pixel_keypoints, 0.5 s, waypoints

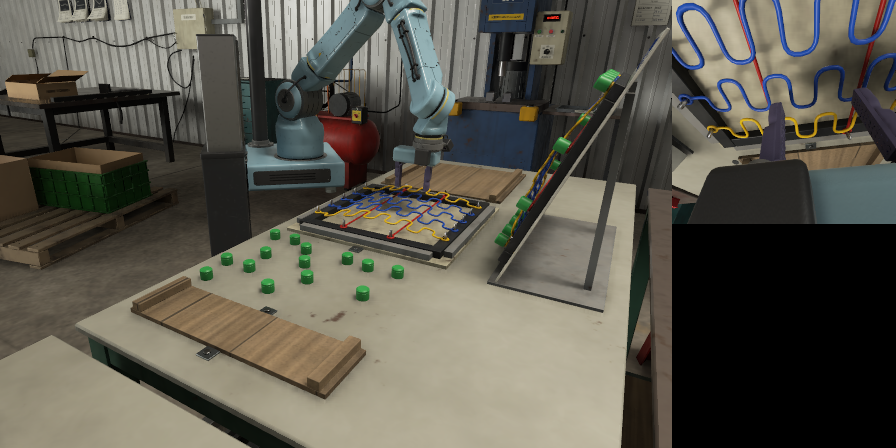R 210 -92 1101, -2 93 37, -88 -20 44, 60. Base. Camera 375, 0 -93 -36

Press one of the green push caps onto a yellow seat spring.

R591367499602446499571437499 B422413623
